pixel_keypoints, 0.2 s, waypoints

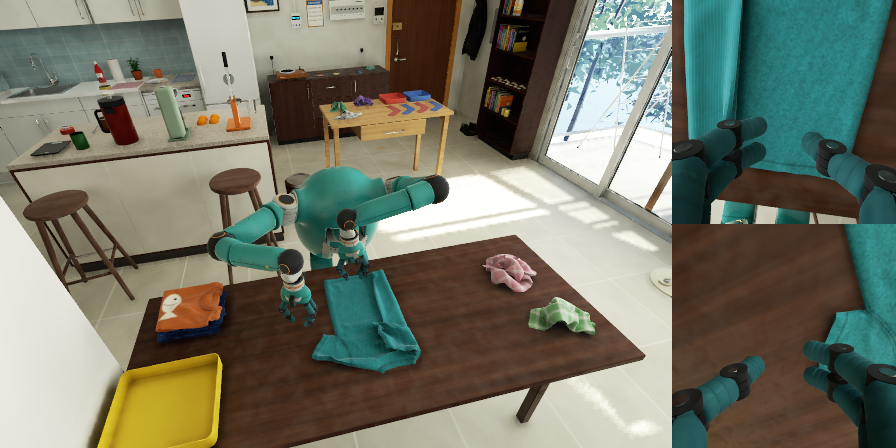R -114 299 1081, 5 83 55, 99 4 -15, 31, tips 0 -24 146, 12 23 146, -12 23 146. L 63 181 1217, 11 83 55, -96 23 -16, 27, tips 0 23 145, 12 -21 147, -12 -22 146. Base. Camera 959, -5 -82 -58

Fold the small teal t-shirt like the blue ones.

R460598500454638501473641500t500500500i500500500m500500500 L514534500509577500525571501t500500500i500500500m500500500 B498516500
